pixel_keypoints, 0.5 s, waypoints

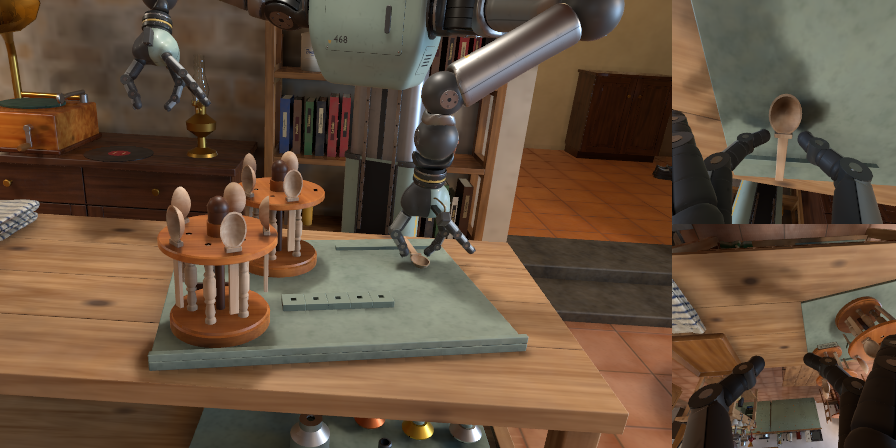R -372 -248 1082, -3 100 -9, 100 3 2, 44, tips 0 -32 144, 23 103 129, 0 30 147, -23 103 129. L 161 50 1058, -7 87 50, -99 2 -17, 31, tips 0 25 145, 23 -103 129, 0 -23 146, -23 -101 131. Base. Camera 451, 6 -93 -35

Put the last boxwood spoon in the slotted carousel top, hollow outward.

R321232500301317500335318500t500499500i500500500m500500500r500500500 L588464504565544503592543504t500500500i500500500m500500500r500497497 B500500500
